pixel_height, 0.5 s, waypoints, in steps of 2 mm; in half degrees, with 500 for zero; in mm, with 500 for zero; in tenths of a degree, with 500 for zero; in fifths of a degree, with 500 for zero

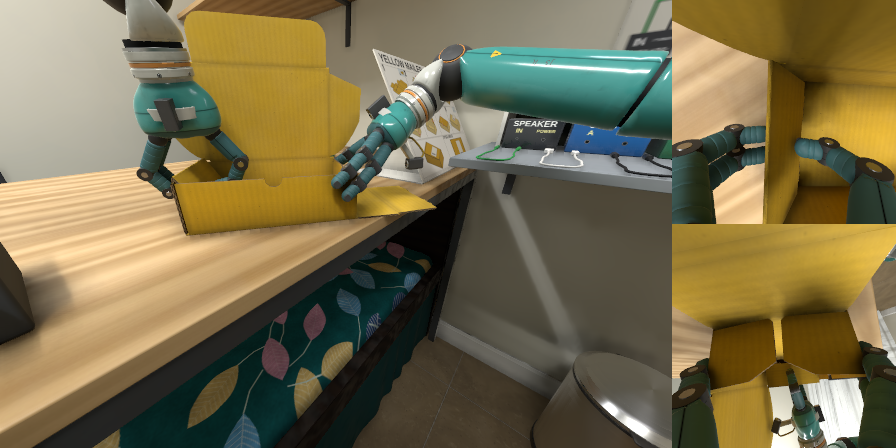R -2 91 380, -76 63 -16, 16 -6 -99, 126, tips 0 -83 141, 12 81 143, -12 82 142. L -191 107 339, 0 98 20, 97 -5 24, 23, tips 0 19 127, 12 -22 129, -12 -22 129. Base. Head -7 25. Camera 978, 0 42 91, 100 0 0

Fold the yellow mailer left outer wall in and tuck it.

R332176443500499500500t500506503i500493503m500498501 L210193434495500501481t500493498i500510498m500511498 B500500500 E499500
